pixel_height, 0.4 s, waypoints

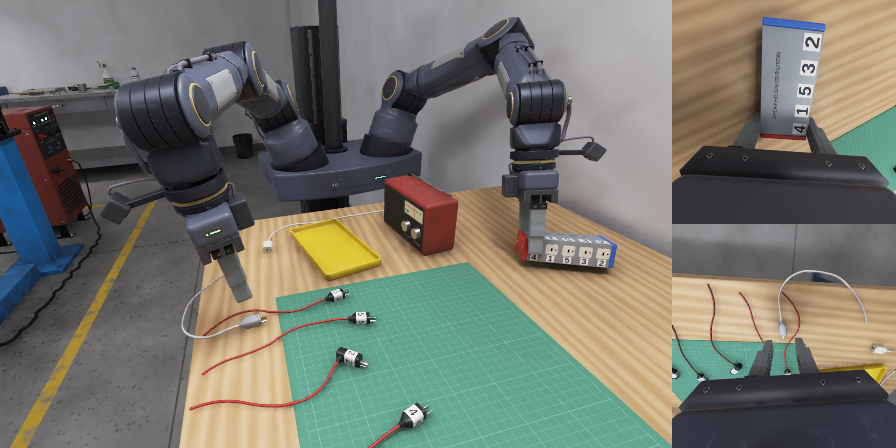R -139 272 396, 16 98 7, -38 0 92, 31. L 317 311 546, 2 97 -25, -26 -24 -94, 60. Camera 344, -2 44 90, 100 4 0

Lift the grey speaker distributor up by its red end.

R241292056500499499495 L530243027507500498510
